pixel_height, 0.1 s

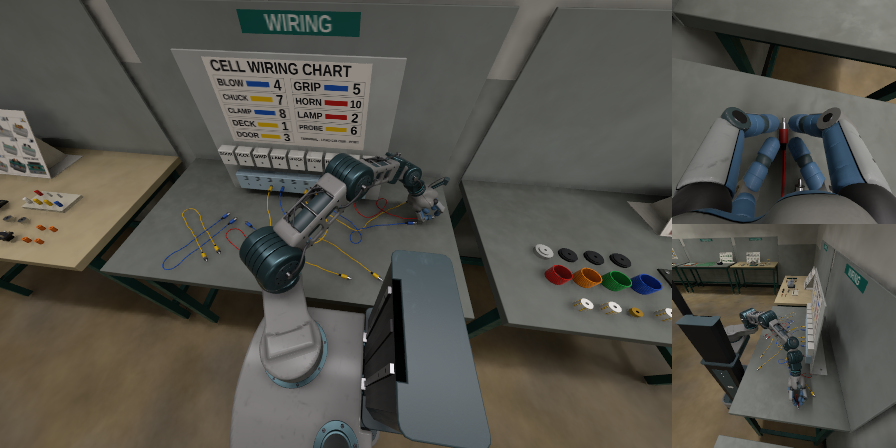R 390 690 609, 59 81 6, -50 42 -76, 24, tips 0 -21 157, 21 0 158, 0 21 157, -21 0 157. Base. Head -83 52. Camera 736, 0 78 62, 100 0 0

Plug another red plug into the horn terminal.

R429213032501499498496t500503499i495500498m500496498r504500498 B500500500
